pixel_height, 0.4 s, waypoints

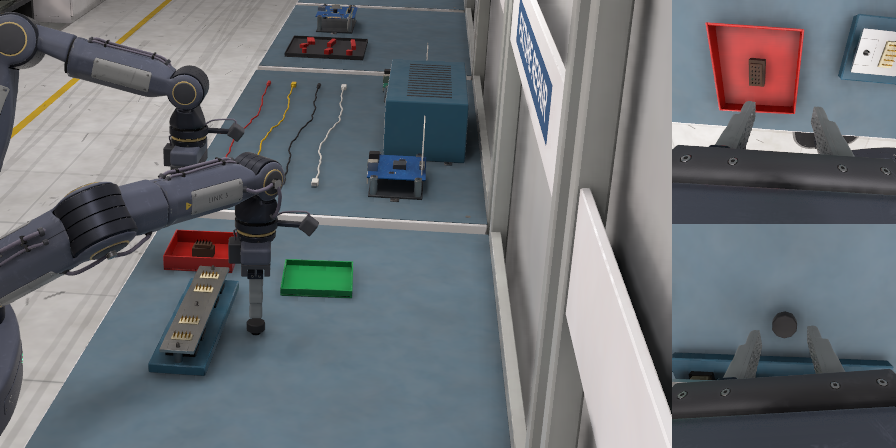R -110 829 1678, 0 100 0, 5 0 -100, 48. L -249 759 1940, 0 100 0, -8 0 -100, 60. Camera 886, 1 38 93, 100 -3 0

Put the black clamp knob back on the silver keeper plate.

R255324016500493500500 L189203127
